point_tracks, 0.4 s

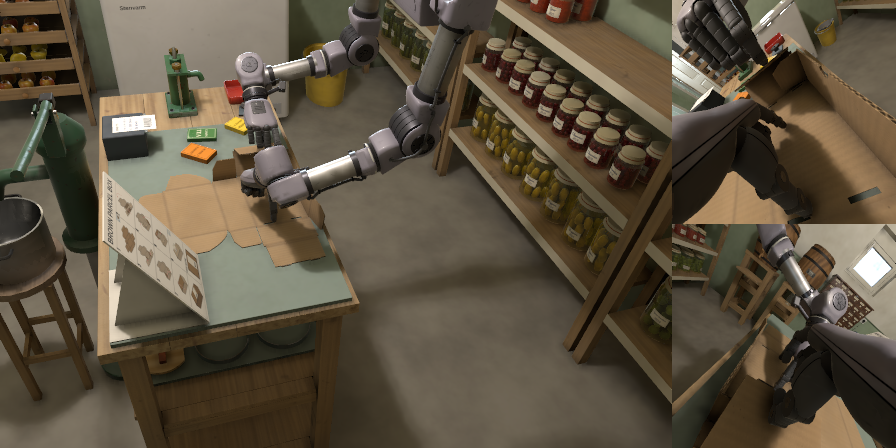R -171 -184 1444, 2 90 44, 31 41 -85, 23, tips 15 20 109, 23 71 109, 5 44 74, -11 40 66, -27 38 59. L -180 -55 1418, -7 74 67, 42 63 -65, 72, tips 15 14 122, 26 -102 125, 5 -43 75, -11 -40 66, -27 -38 60. Base. Camera 1726, 6 -75 -66
0: (265.5, 106.6, 1.391)
1: (267.4, 149.8, 1.462)
2: (270.9, 154.9, 1.426)
3: (0.015, 0.020, 0.109)
4: (0.023, 0.071, 0.109)
5: (0.005, 0.044, 0.074)
6: (-0.011, 0.040, 0.066)
7: (-0.027, 0.038, 0.059)
10: (263.5, 163.4, 1.337)
11: (270.5, 212.7, 1.388)
12: (258.2, 190.9, 1.448)
13: (0.015, 0.014, 0.122)
14: (0.026, -0.102, 0.125)
15: (0.005, -0.043, 0.075)
16: (-0.011, -0.040, 0.066)
17: (-0.027, -0.038, 0.060)
base: (0.000, 0.000, 0.000)

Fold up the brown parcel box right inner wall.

0: (261.1, 87.9, 1.409)
1: (262.8, 130.8, 1.484)
2: (266.3, 135.9, 1.447)
3: (0.015, 0.019, 0.108)
5: (0.005, 0.044, 0.075)
7: (-0.027, 0.038, 0.060)
10: (267.1, 169.0, 1.350)
11: (273.1, 216.1, 1.403)
12: (262.9, 198.1, 1.455)
13: (0.016, 0.007, 0.123)
14: (0.024, -0.091, 0.127)
15: (0.005, -0.043, 0.074)
16: (-0.011, -0.040, 0.067)
17: (-0.027, -0.038, 0.059)
